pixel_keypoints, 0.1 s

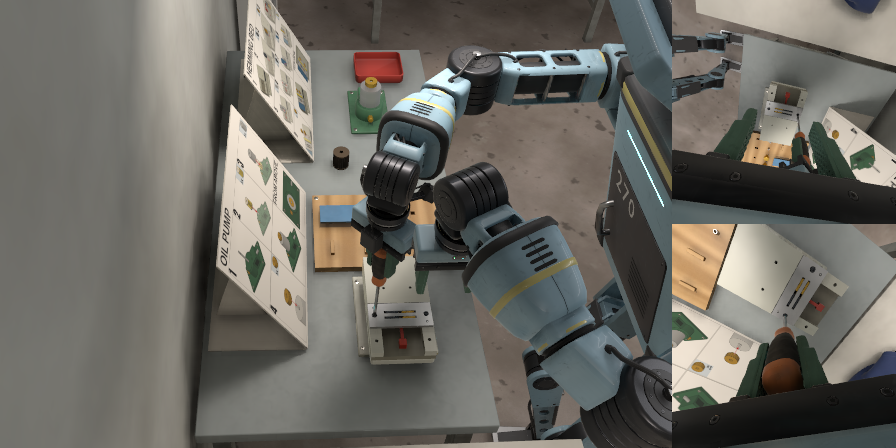R 78 69 1244, -3 66 75, 72 53 -45, 29. L 160 88 1059, -3 59 81, -100 2 -5, 60. Base. Camera 1193, 3 -66 -75

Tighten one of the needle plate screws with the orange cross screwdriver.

R551490499542553495549565504 L620518500 B500500500
